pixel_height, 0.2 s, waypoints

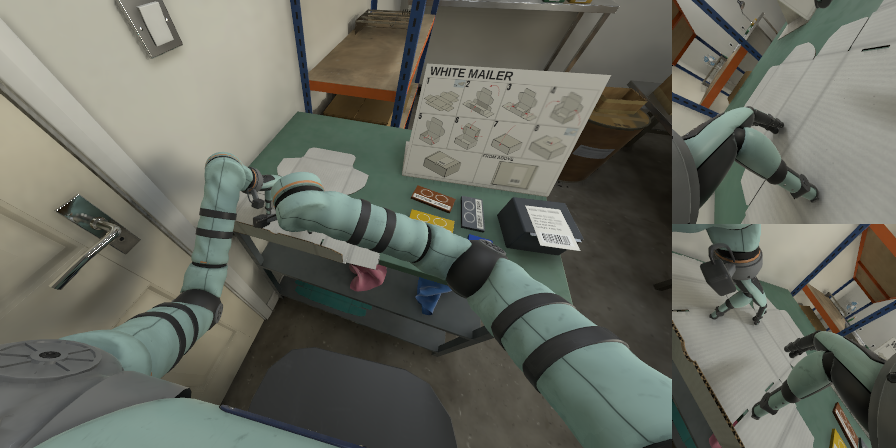R -69 408 334, 0 99 11, 1 -11 99, 81, tips 14 -6 105, 17 90 104, 4 90 105. L -178 490 448, 1 100 3, -57 3 -82, 81, tips 14 11 103, 18 -89 104, 4 -90 105. Base. Camera 502, -2 81 59, 100 3 0

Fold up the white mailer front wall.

R317225097497493500500t499497499i500500500m500499500 L280202001496500502500t498498500i500500500m502500502 B499499500
